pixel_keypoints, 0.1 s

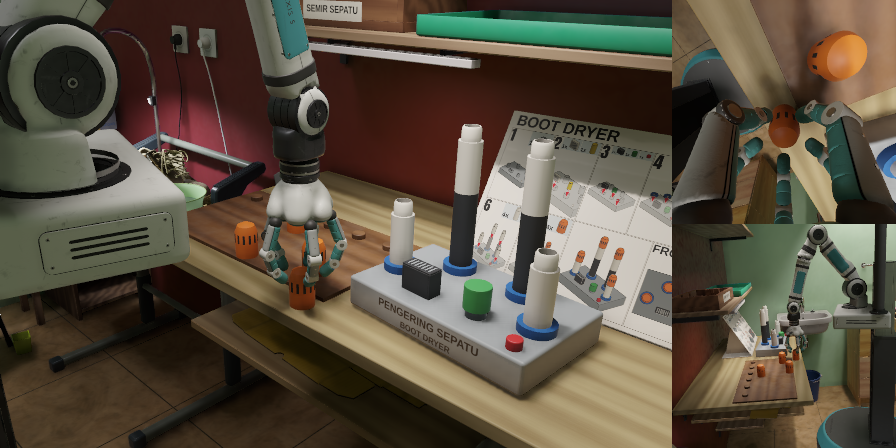R -55 70 983, 0 93 37, 84 20 -50, 56, tips 0 -36 146, 34 -11 146, 21 29 146, -22 29 146, -34 -11 146. Base. Camera 1254, 1 -93 -37

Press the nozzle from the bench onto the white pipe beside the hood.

R463467504447564503483581506t500500500i500500500m500500500r500499500l500500500 B500500500
